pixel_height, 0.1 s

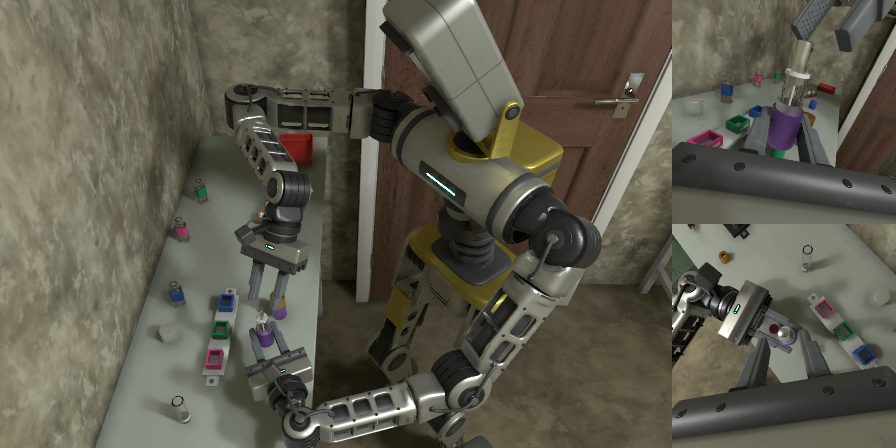R -133 775 590, -24 85 -46, -88 0 47, 36. L -143 870 581, -38 0 92, 92 -1 38, 30. Base. Camera 969, 0 71 71, 100 1 0

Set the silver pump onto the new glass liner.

R261306179498500501500 L263331099500500500470 B500500500
